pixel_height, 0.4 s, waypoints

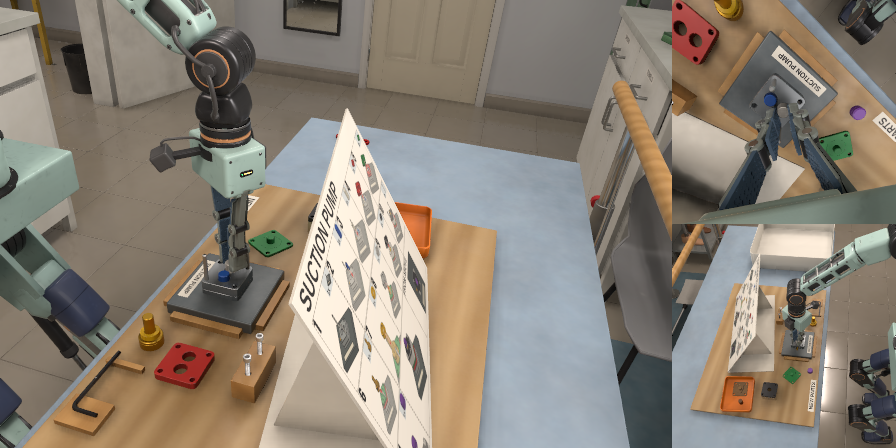R -121 483 655, 0 100 1, -63 0 78, 15. Base. Camera 569, 3 54 84, 100 -6 0

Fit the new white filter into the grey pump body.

R232261071500500500493
